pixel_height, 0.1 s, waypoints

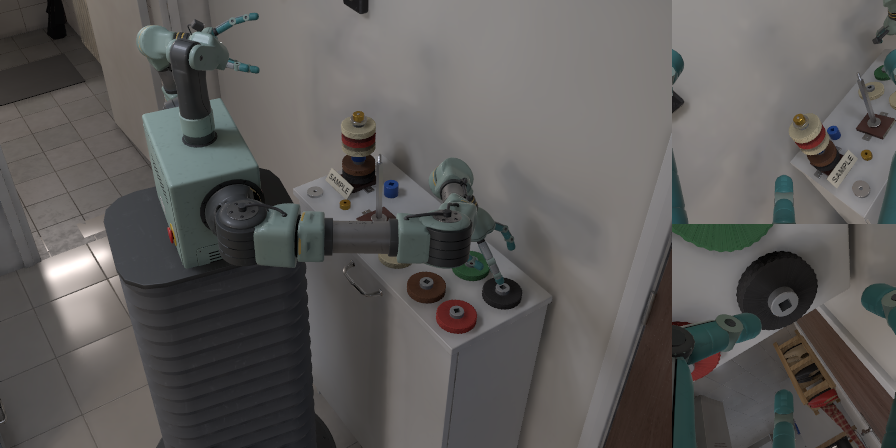R 325 1215 1309, 43 89 -17, 82 -46 -33, 92, tips 0 -27 144, 58 34 147, -58 34 147. L -226 885 1719, 99 7 -11, -11 -1 -99, 142, tips 0 82 147, 71 -41 147, -71 -41 147. Base. Camera 1307, -1 64 77, 100 2 0

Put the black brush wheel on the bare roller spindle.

R490263091500500500482t500530483i501501501m499501501 L250050421500500500500 B500500500
